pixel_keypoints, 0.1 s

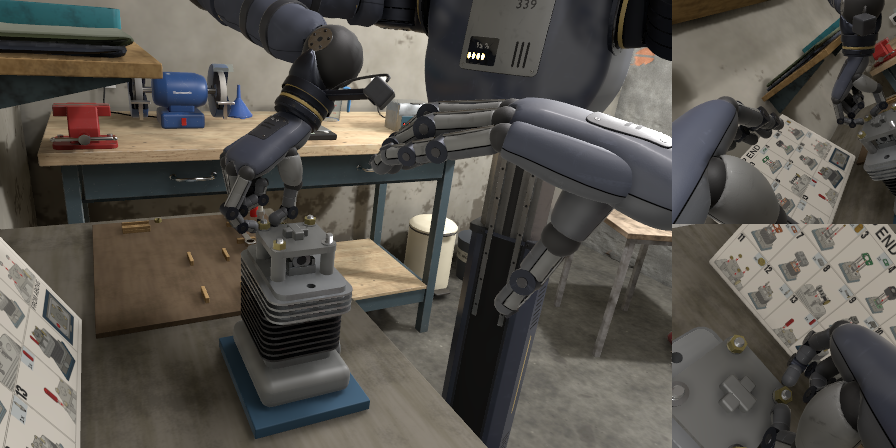R -87 8 600, -8 93 37, -75 19 -64, 7, tips 18 31 106, 19 63 108, 7 44 64, -9 41 57, -22 40 52. L 81 1 344, -57 53 63, 55 81 -18, 96, tips 15 12 123, 21 -106 124, 4 -107 125, -13 -107 121, -28 -103 103. Base. Camera 1286, 7 -93 -36

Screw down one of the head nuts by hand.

R426357499431502508418516491t500500500i499500499m500500508r499501505l501499506 L782321500672609499569400500t500499501i500500500m500501500l500498500 B500500500
